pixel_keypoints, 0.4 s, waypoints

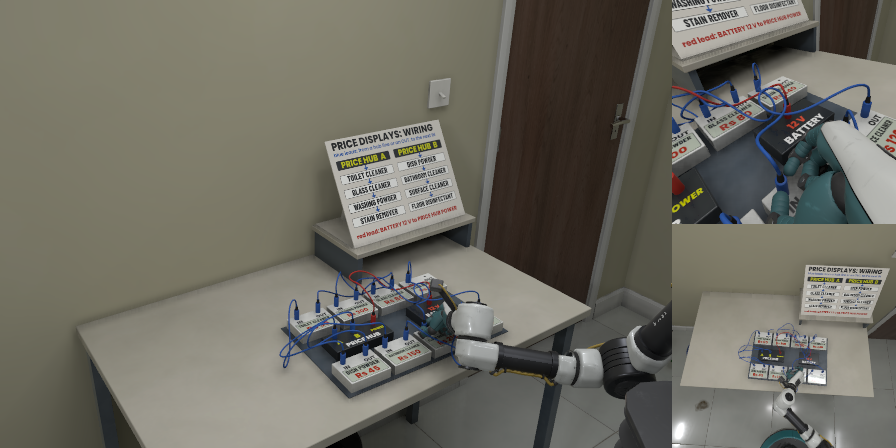R 206 246 1514, -59 52 61, 46 -40 79, 8, tips 18 31 107, 18 63 108, 6 44 71, -10 40 64, -21 39 58. Base. Camera 899, 2 -91 -42

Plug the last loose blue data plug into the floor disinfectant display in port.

R624618497585658495590646499t500499500i500501500m500500503r500500502l501500501 B500500500
